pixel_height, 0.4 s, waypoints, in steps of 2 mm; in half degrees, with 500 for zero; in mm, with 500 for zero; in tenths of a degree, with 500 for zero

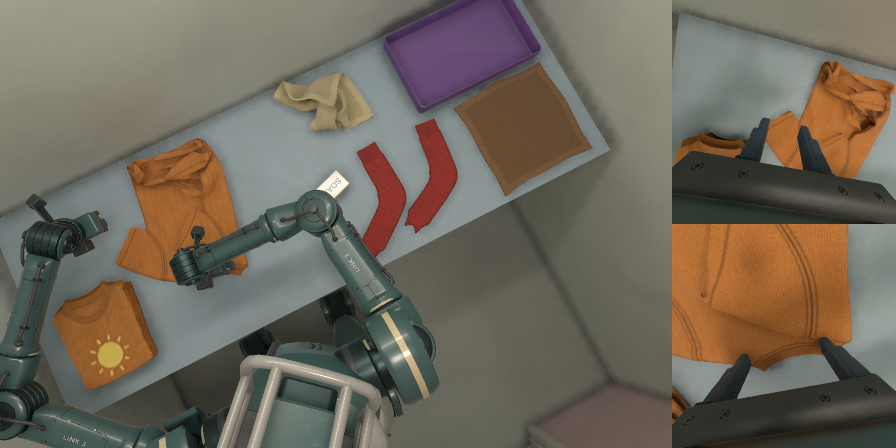R -307 1238 45, -1 100 0, 97 1 25, 96. L -537 1083 135, -12 97 22, 89 0 45, 40. Base. Camera 2061, 0 99 13, 100 0 0

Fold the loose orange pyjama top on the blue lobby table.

R210271410 L091228489 B500500500
